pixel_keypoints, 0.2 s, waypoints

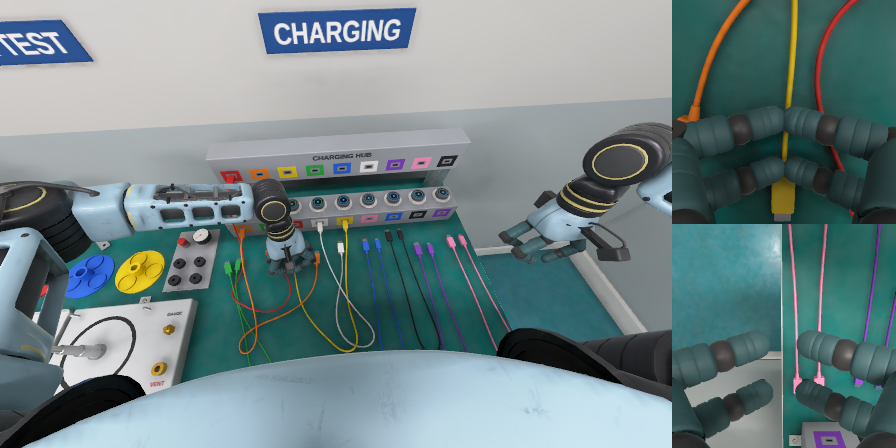R 380 64 446, 2 69 72, -99 9 -5, 14, tips 19 -15 109, 19 15 109, -19 15 109, -19 -15 109. L -108 114 581, 8 72 69, -95 27 -18, 0, tips 19 6 109, 19 -7 109, -19 -6 109, -19 7 109. Base. Head -6 57. Camera 1330, 0 -54 -84

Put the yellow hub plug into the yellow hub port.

R732481500697545501679547500t500500500i500500500m500500500r500500500 L447517499t500498498i500504497m500504497r500496497 B500500500
